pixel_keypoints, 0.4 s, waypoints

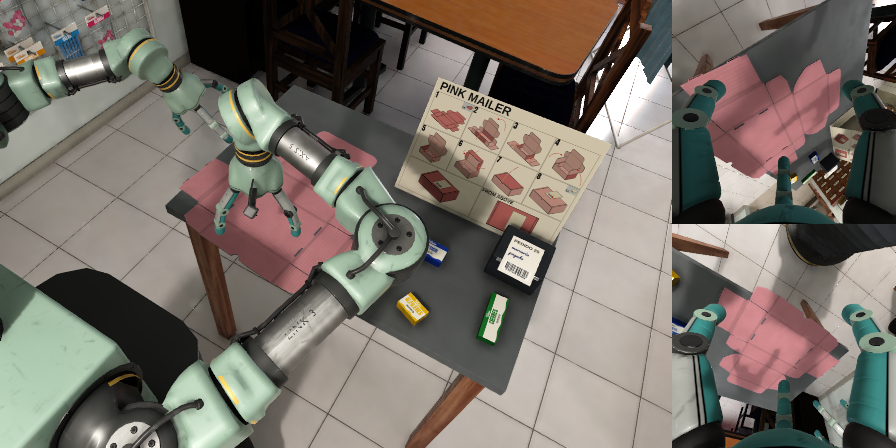R -141 -22 876, -7 60 80, -87 -43 24, 139, tips 0 -77 147, 67 39 147, -67 39 147. L -294 -249 1129, 35 35 87, 36 -91 22, 139, tips 0 78 147, 67 -39 147, -67 -39 147. Base. Camera 1753, 7 -60 -80

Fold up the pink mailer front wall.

R444413527481479550417458517t500513500i484490500m516490500 L367313523407319516387388527t500487500i483510500m517510500 B500500500
